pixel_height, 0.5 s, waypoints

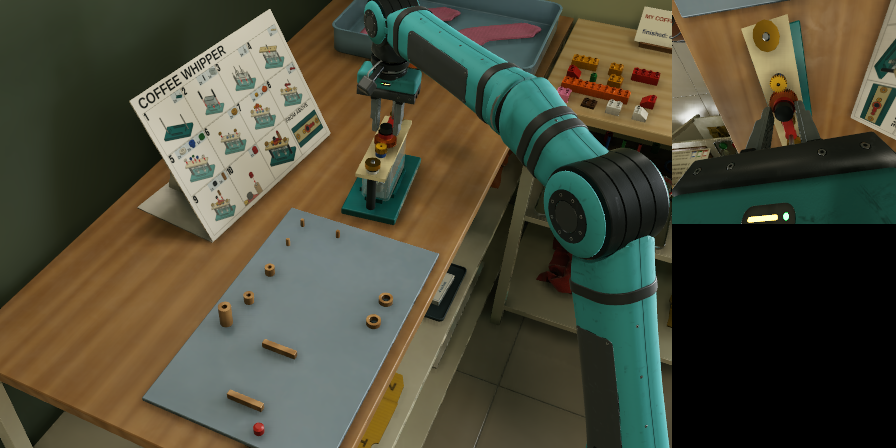R 102 827 1212, 0 100 0, -95 0 32, 31. Camera 980, 0 67 75, 100 -1 0

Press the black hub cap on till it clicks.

R386117171
